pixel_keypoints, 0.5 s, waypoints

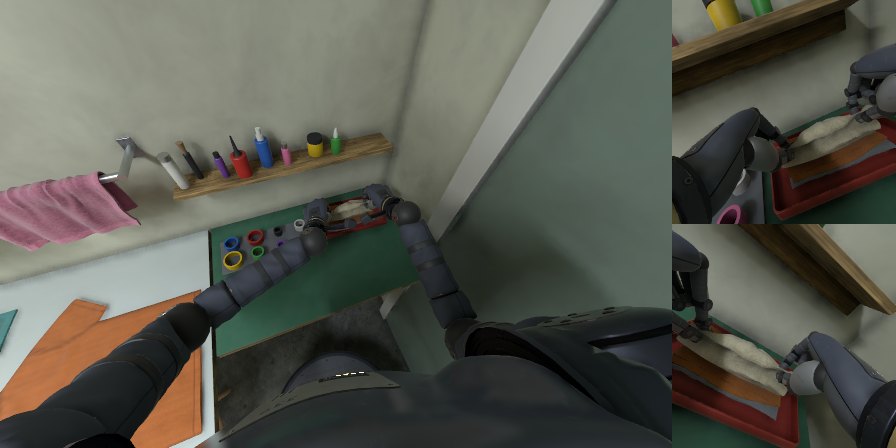R 106 -70 789, -18 25 95, -27 -94 20, 0, tips 15 46 123, 16 59 124, 7 45 62, -10 43 56, -22 42 51. L -25 -33 764, 24 13 96, 27 94 -20, 0, tips 17 -39 125, 18 -53 126, 6 -45 63, -10 -43 56, -22 -42 51. Base. Camera 652, 0 -59 -81

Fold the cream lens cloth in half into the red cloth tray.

R541449505531477499529469502t503518491i503483493m500500500r500500500l500500500 L481473505494494499491482505t500487496i501515495m500500500r500500500l501500500 B500500500
